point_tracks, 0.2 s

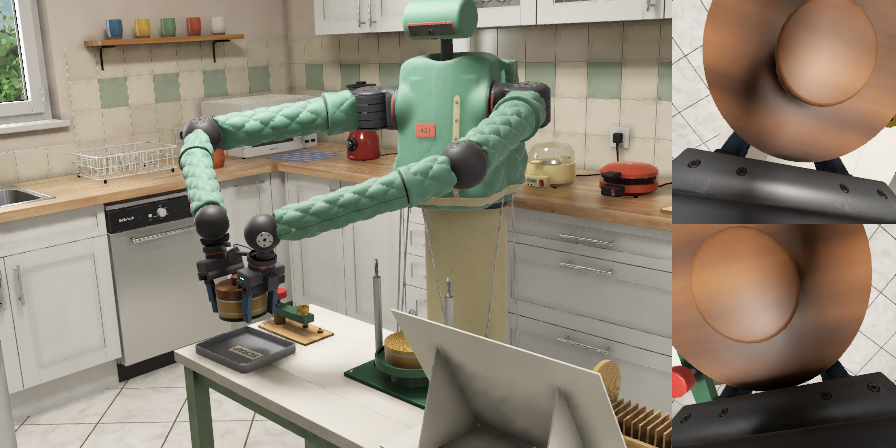R -270 200 1950, 18 98 9, -71 20 -68, 64. L -184 212 1863, -8 92 37, 70 -21 68, 63. Base. Camera 762, -5 -97 -24
0: (217.8, 256.0, 1.939)
1: (240.4, 298.3, 1.979)
2: (213.6, 307.2, 1.922)
10: (260.5, 266.4, 1.818)
11: (271.5, 306.7, 1.891)
12: (244.8, 316.8, 1.835)
base: (0.000, 0.000, 0.000)

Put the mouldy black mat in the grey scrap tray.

0: (220.6, 272.3, 1.946)
1: (243.1, 314.3, 1.983)
2: (217.5, 323.3, 1.928)
10: (259.4, 283.4, 1.836)
11: (269.2, 322.7, 1.909)
12: (243.5, 332.6, 1.854)
base: (0.000, 0.000, -0.001)
